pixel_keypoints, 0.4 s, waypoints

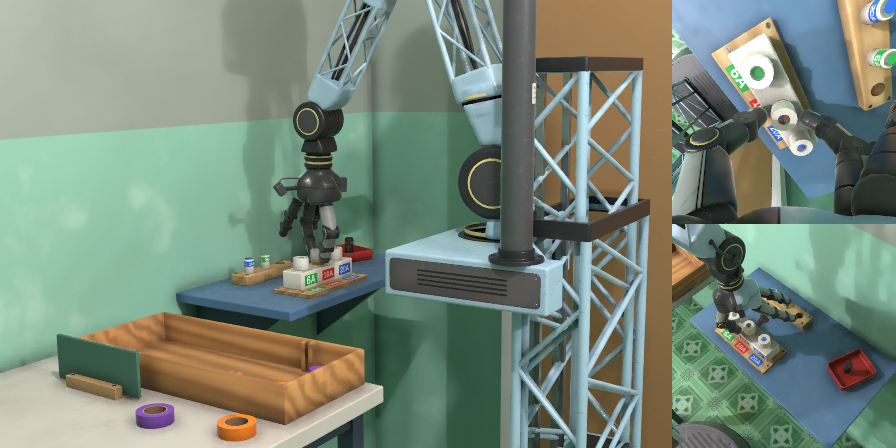R -39 52 1936, -1 98 22, -43 -20 88, 41, tips 0 -33 176, 30 124 157, 0 31 178, -30 122 159. Base. Camera 444, -2 -99 -16

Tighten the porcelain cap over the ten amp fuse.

R483452502494537506469531495t500500500i500500500m500500500r500503497 B500500500
